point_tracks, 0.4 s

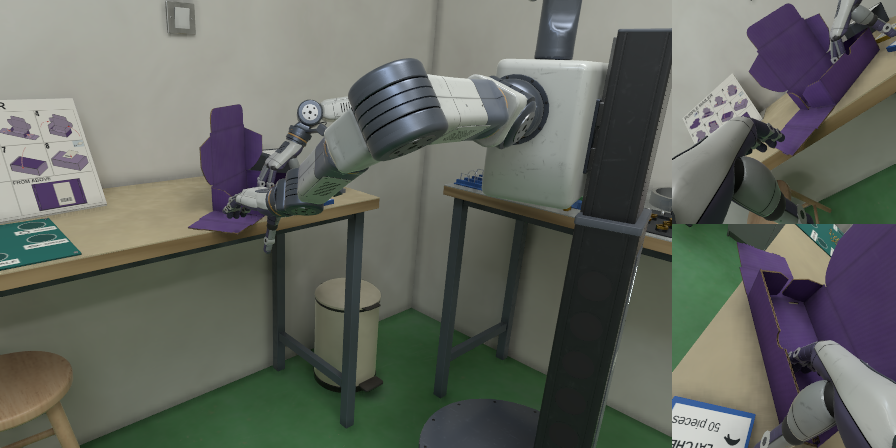R -139 -86 1368, 7 92 37, -85 25 -46, 96, tips 16 -12 123, 21 105 124, 5 98 125, -12 107 122, -28 104 102. L -172 12 1053, -34 72 60, 58 67 -46, 94, tips 15 8 124, 21 -101 125, 4 -101 125, -13 -102 122, -28 -101 104. Camera 1186, 3 -95 -31
0: (279.3, 148.3, 1.323)
1: (302.9, 186.8, 1.395)
2: (264.7, 196.2, 1.341)
3: (0.016, -0.012, 0.123)
4: (0.021, 0.105, 0.124)
5: (0.005, 0.098, 0.125)
6: (-0.012, 0.107, 0.122)
7: (-0.028, 0.104, 0.102)
10: (268.4, 184.8, 0.980)
11: (267.4, 247.2, 1.026)
12: (239.9, 210.7, 1.079)
13: (0.015, 0.008, 0.124)
14: (0.021, -0.101, 0.125)
15: (0.004, -0.101, 0.125)
16: (-0.013, -0.102, 0.122)
17: (-0.028, -0.101, 0.104)

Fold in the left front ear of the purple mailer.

0: (278.2, 153.5, 1.327)
1: (303.0, 190.8, 1.399)
2: (265.2, 201.6, 1.346)
3: (0.015, -0.012, 0.124)
5: (0.002, 0.116, 0.124)
10: (267.8, 220.5, 0.995)
11: (265.6, 279.8, 1.043)
12: (240.2, 241.2, 1.096)
13: (0.015, 0.007, 0.124)
14: (0.021, -0.102, 0.125)
